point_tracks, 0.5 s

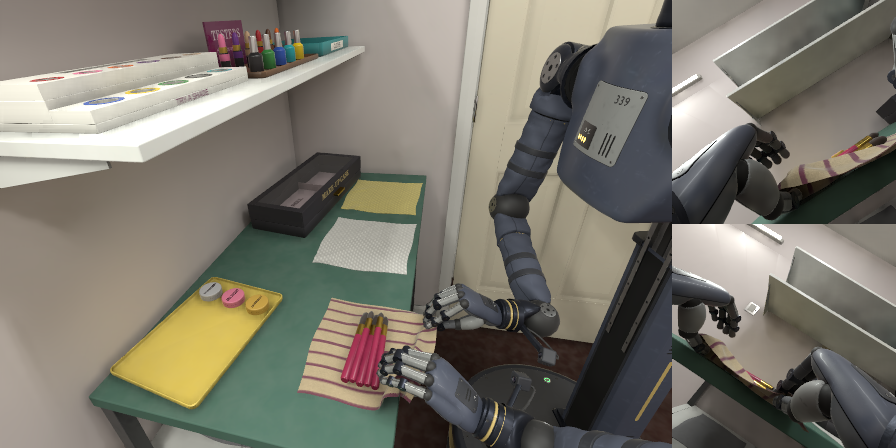R 191 200 722, -87 41 26, -49 -76 -42, 0, tips 15 41 125, 21 50 126, 4 48 125, -13 47 122, -28 49 110. L 98 250 599, -80 15 59, 39 87 30, 43, tips 15 -18 124, 21 -76 126, 4 -75 126, -12 -76 121, -27 -78 110. Base. Camera 1021, -6 -86 -50
0: (488.4, 301.2, 0.690)
1: (431.7, 325.5, 0.726)
2: (427.9, 319.1, 0.717)
3: (0.015, 0.041, 0.125)
4: (0.021, 0.050, 0.126)
5: (0.004, 0.048, 0.125)
6: (-0.013, 0.047, 0.122)
7: (-0.028, 0.049, 0.110)
10: (466.0, 380.0, 0.529)
11: (399.8, 386.0, 0.609)
12: (387.1, 358.2, 0.590)
13: (0.015, -0.018, 0.124)
14: (0.021, -0.076, 0.126)
15: (0.004, -0.075, 0.126)
16: (-0.012, -0.076, 0.121)
17: (-0.027, -0.078, 0.110)
base: (0.000, 0.000, 0.000)

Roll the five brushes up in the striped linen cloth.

0: (488.4, 301.2, 0.690)
1: (431.7, 325.6, 0.726)
2: (427.9, 319.0, 0.717)
3: (0.017, 0.063, 0.116)
4: (0.020, 0.038, 0.120)
5: (0.005, 0.042, 0.122)
6: (-0.013, 0.047, 0.121)
7: (-0.027, 0.049, 0.110)
10: (467.4, 385.7, 0.520)
11: (399.5, 392.4, 0.598)
12: (386.4, 364.7, 0.578)
15: (0.004, -0.076, 0.125)
